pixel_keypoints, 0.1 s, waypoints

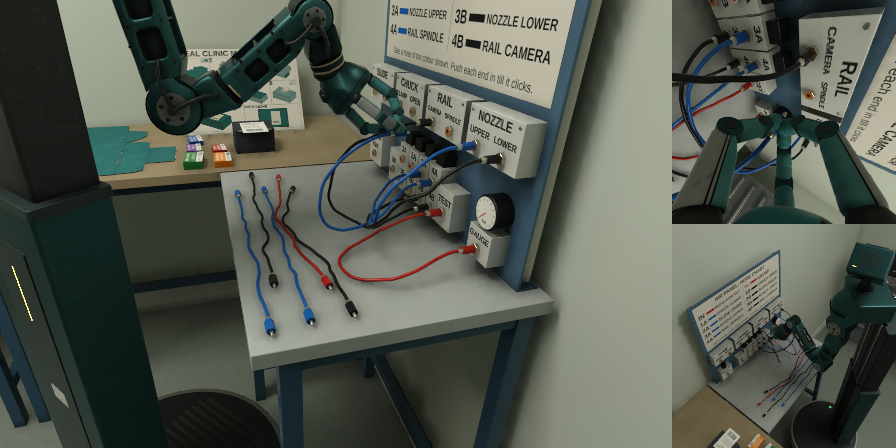R 113 -180 820, 82 54 20, 48 -44 -76, 0, tips 0 -11 149, 0 0 145, -10 6 151. Base. Camera 444, 2 -89 -46

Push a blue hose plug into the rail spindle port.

R532289504577361511593336484t500525482i477487477m534481468 B500500500
